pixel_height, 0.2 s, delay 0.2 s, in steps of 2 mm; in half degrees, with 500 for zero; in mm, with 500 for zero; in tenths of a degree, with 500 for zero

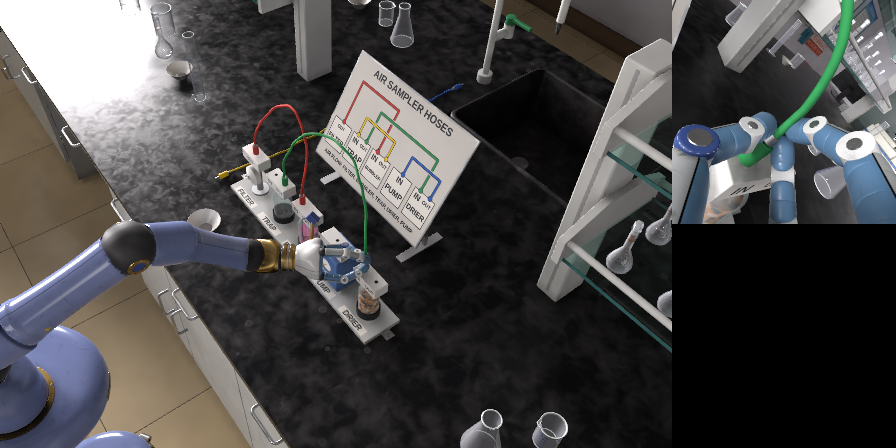R 59 1144 885, 100 4 -3, -2 -26 -97, 7, tips 0 -15 147, 7 6 147, -10 4 147. Base. Camera 2152, 0 76 66, 100 0 0

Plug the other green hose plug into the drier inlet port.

R362260503500500500504t500485496i500497499m509499500 B500500500
